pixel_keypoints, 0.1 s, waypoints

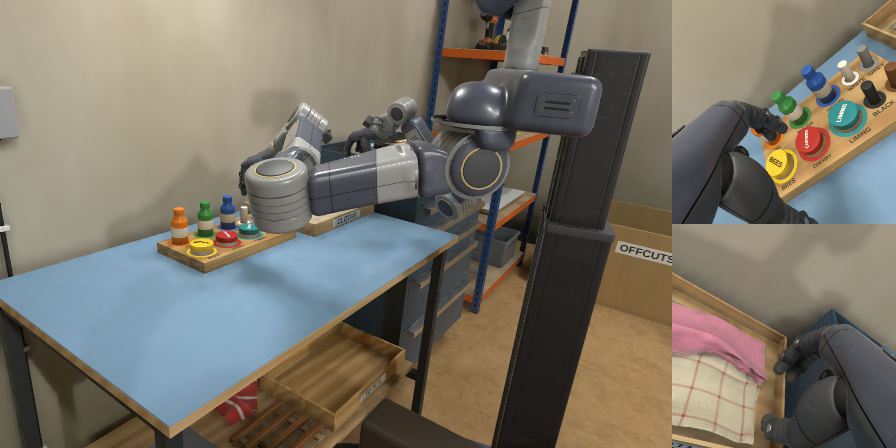R 59 -192 1501, -21 86 46, -66 -47 58, 40, tips 14 19 124, 24 74 125, 6 74 125, -10 40 66, -21 39 60. L -173 -62 1116, -18 90 40, 76 39 -52, 90, tips 15 6 124, 24 -99 126, 7 -99 125, -10 -40 66, -21 -39 59. Base. Camera 501, 7 -94 -33

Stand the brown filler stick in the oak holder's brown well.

R527353500523412502512403498t500500500i500499500m500500500r500500500l500500500 L424386408433479419398451409t500500500i500501500m500500500r500499499l500500499 B500500501
